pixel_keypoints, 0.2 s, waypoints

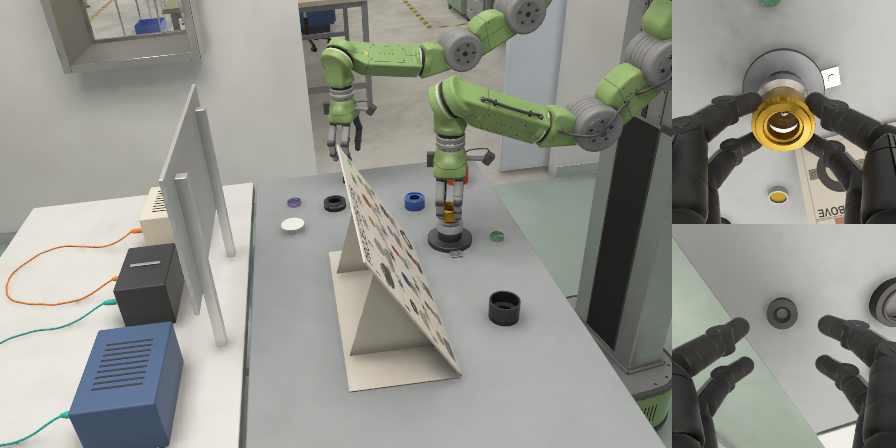R 29 -195 1608, 9 85 52, -37 51 -78, 53, tips 18 -34 147, 18 35 147, -18 35 147, -18 -35 146. L 251 -35 1326, 9 85 53, -21 53 -82, 33, tips 19 24 146, 18 -25 147, -18 -25 146, -18 24 146. Base. Camera 1625, -8 -85 -53

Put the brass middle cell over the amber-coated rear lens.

R506327500514383498506398502t500500500i500500500m500500500r500500500 L612407503611486508613473499t500488496i500518495m500514496r500485495 B500500500
